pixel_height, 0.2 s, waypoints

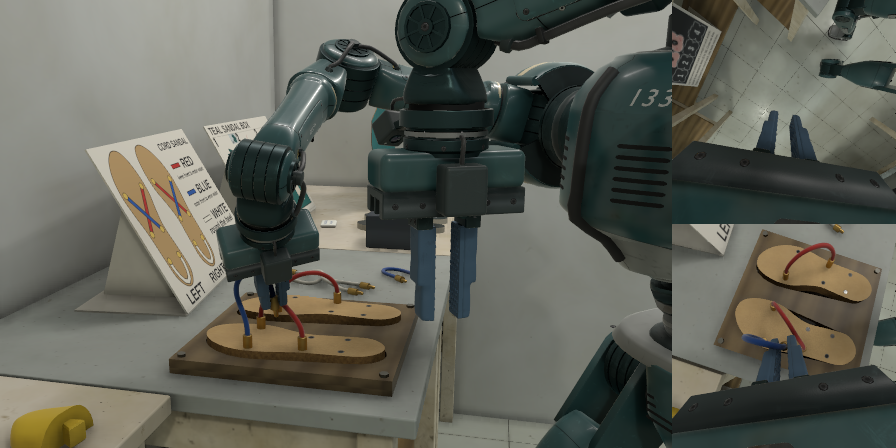R -80 271 811, -2 84 55, 95 -16 28, 11. L 84 175 508, 1 100 -1, 98 -1 20, 18. Base. Camera 375, 0 21 98, 100 0 0

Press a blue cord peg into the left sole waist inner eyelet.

R281278122499489491489 L442300200 B500500500
